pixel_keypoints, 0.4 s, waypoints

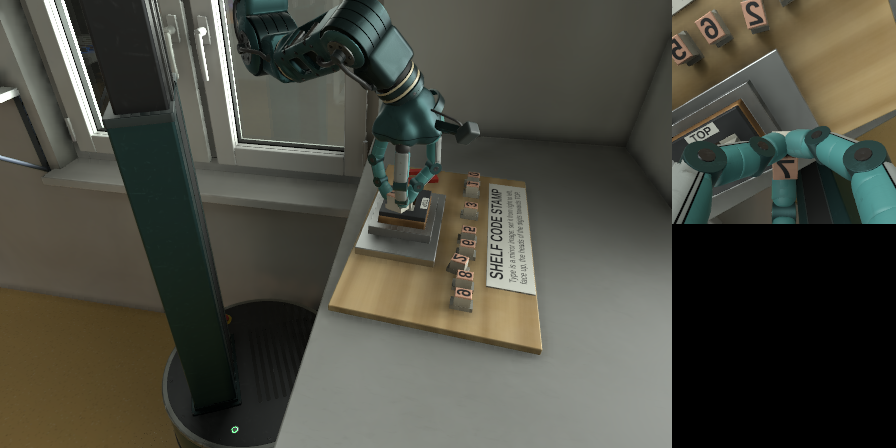R 101 -42 661, 4 84 54, -97 16 -19, 14, tips 0 -6 150, 8 5 151, -27 15 154. Base. Camera 463, -1 -82 -57

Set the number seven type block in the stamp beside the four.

R577311556580422552570428549t500511494i496497499m516491493 B500500501
